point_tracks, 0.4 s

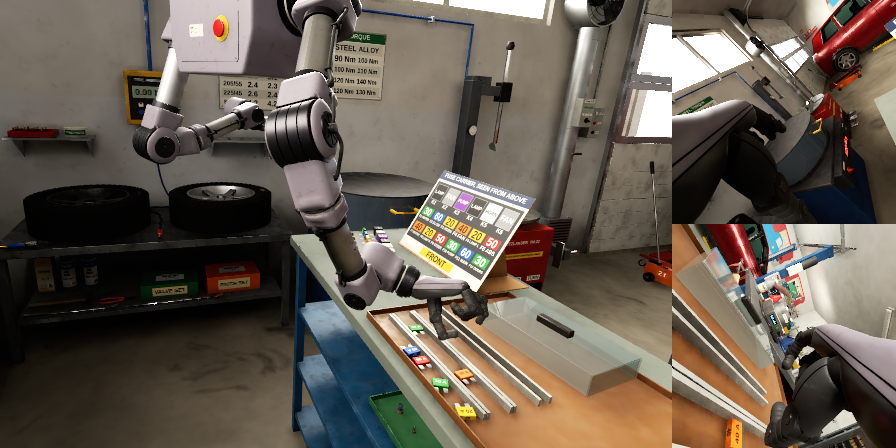R 255 205 816, 45 87 -22, 89 -45 3, 25, tips 15 19 108, 23 74 109, 5 43 74, -11 40 66, -27 37 59. L -185 -270 1514, 19 73 66, -67 59 -46, 96, tips 15 12 123, 26 -105 124, 5 -106 125, -16 -106 122, -40 -102 103. Base. Camera 508, 5 -95 -29
0: (437.5, 274.5, 0.842)
1: (458.7, 336.4, 0.815)
2: (479.6, 325.5, 0.816)
3: (0.015, 0.019, 0.108)
4: (0.023, 0.074, 0.109)
5: (0.005, 0.043, 0.074)
6: (-0.011, 0.040, 0.066)
7: (-0.027, 0.037, 0.059)
10: (272.6, 116.0, 1.435)
11: (270.3, 154.9, 1.487)
12: (294.2, 138.2, 1.540)
13: (0.015, 0.012, 0.123)
14: (0.026, -0.105, 0.124)
15: (0.005, -0.106, 0.125)
16: (-0.016, -0.106, 0.122)
17: (-0.040, -0.102, 0.103)
base: (0.000, 0.000, 0.000)

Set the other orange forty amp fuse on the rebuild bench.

0: (449.8, 280.1, 0.818)
1: (454.7, 344.4, 0.816)
2: (478.7, 341.3, 0.795)
3: (0.015, 0.018, 0.108)
4: (0.023, 0.075, 0.109)
7: (-0.027, 0.038, 0.059)
